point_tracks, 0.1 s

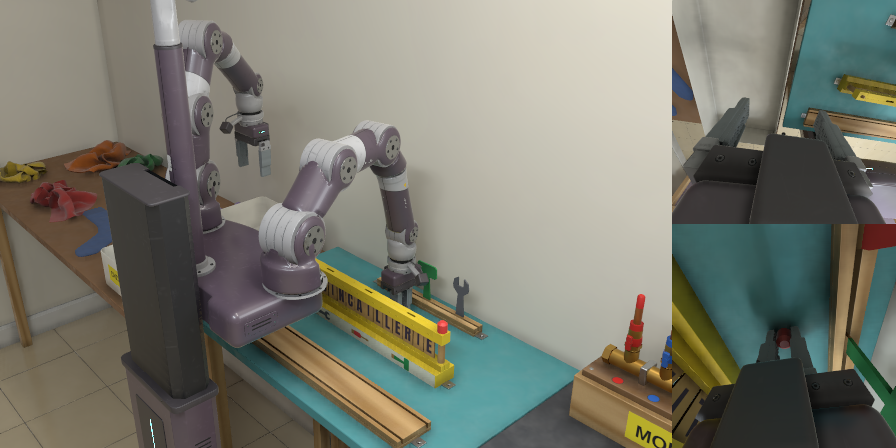R 163 218 1892, 2 90 43, 77 -29 57, 21. L -220 -155 2021, 3 91 42, 64 31 -70, 94. Base. Camera 1860, -2 -91 -42
0: (400.4, 267.6, 1.840)
1: (393.9, 312.4, 1.880)
2: (405.5, 306.6, 1.903)
10: (250.0, 122.4, 1.970)
11: (265.5, 170.9, 1.981)
12: (241.4, 160.2, 2.061)
base: (0.000, 0.000, 0.000)

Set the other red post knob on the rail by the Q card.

0: (400.2, 266.5, 1.839)
1: (396.6, 309.9, 1.884)
2: (402.5, 307.0, 1.896)
10: (249.9, 122.5, 1.970)
11: (265.5, 170.9, 1.981)
12: (241.4, 160.1, 2.061)
